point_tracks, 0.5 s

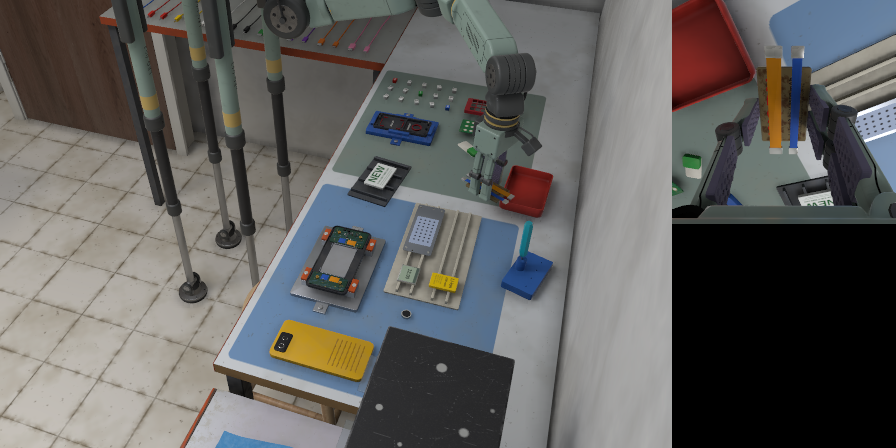R 306 -83 1312, 1 73 69, -70 49 -52, 45. Base. Camera 926, -1 -73 -69
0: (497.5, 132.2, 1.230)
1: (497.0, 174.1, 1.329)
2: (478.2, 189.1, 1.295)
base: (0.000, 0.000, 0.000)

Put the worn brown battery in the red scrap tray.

0: (534.1, 122.7, 1.265)
1: (526.3, 163.8, 1.365)
2: (519.0, 179.0, 1.330)
